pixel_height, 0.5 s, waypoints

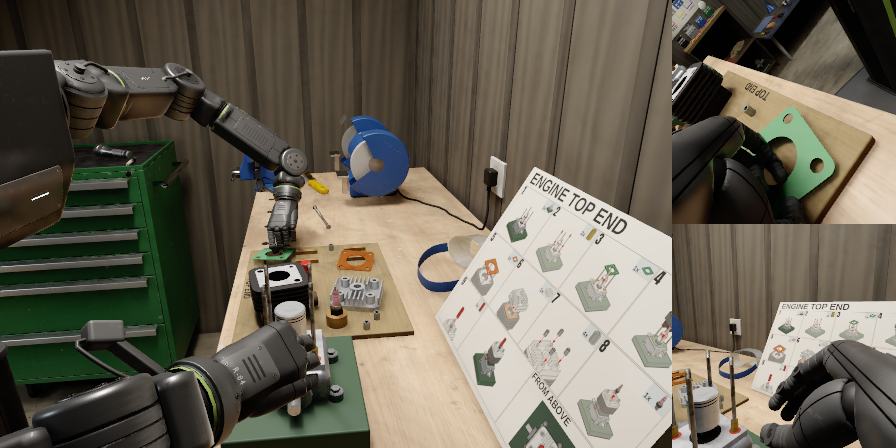R -73 287 401, -4 63 78, 87 -36 34, 11, tips 13 27 105, 18 51 105, 3 51 105, -10 52 102, -23 53 92. L -143 448 1023, 3 100 0, 20 -1 98, 7, tips 15 -24 91, 16 -50 91, 5 -37 57, -8 -34 51, -18 -33 46. Base. Camera 462, -1 35 94, 100 4 0

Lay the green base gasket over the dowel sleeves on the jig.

R271355175i500501500m500500500r500500500l500500500 L279246024500500500493t501496498i500504499m500499497r500499497l500499498 B500500500
